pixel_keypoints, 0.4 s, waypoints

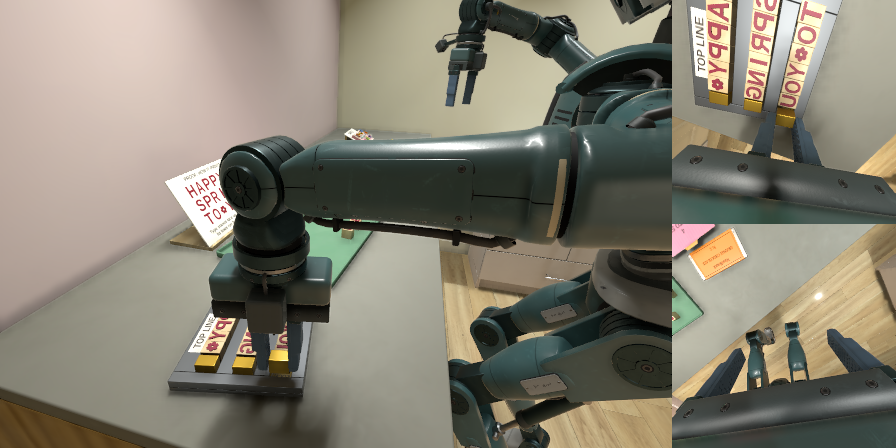R 333 -334 859, -3 90 43, 64 -32 70, 110. L -64 149 356, -3 90 43, 100 4 -1, 23. Base. Camera 338, 3 -90 -43

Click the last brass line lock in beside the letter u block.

L437564523456697517429695517 B500500500
